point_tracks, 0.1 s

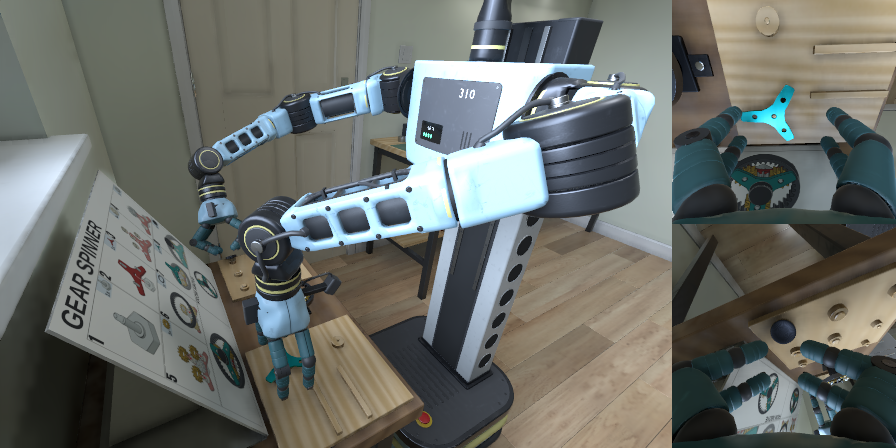R -252 74 745, 24 97 -1, 97 -24 9, 27, tips 19 -21 109, 19 22 109, -19 21 109, -19 -21 109. L -79 203 487, -3 89 46, 45 42 -79, 88, tips 19 52 131, 19 -52 131, -19 -51 131, -19 51 131. Base. Camera 449, 3 -89 -46
0: (214.8, 204.9, 0.746)
1: (217.0, 257.3, 0.743)
2: (237.1, 252.3, 0.747)
3: (0.019, -0.021, 0.109)
4: (0.019, 0.022, 0.109)
5: (-0.019, 0.021, 0.109)
6: (-0.019, -0.021, 0.109)
10: (278.7, 294.2, 0.432)
11: (295.4, 385.0, 0.445)
12: (272.4, 331.8, 0.530)
13: (0.019, 0.052, 0.131)
14: (0.019, -0.052, 0.131)
15: (-0.019, -0.051, 0.131)
16: (-0.019, 0.051, 0.131)
base: (0.000, 0.000, 0.000)

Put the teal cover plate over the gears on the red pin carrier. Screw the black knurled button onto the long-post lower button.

0: (214.8, 204.9, 0.746)
1: (216.9, 257.3, 0.743)
2: (237.1, 252.2, 0.747)
10: (279.2, 291.1, 0.437)
11: (285.1, 384.0, 0.445)
12: (282.0, 326.9, 0.539)
16: (-0.019, 0.052, 0.131)
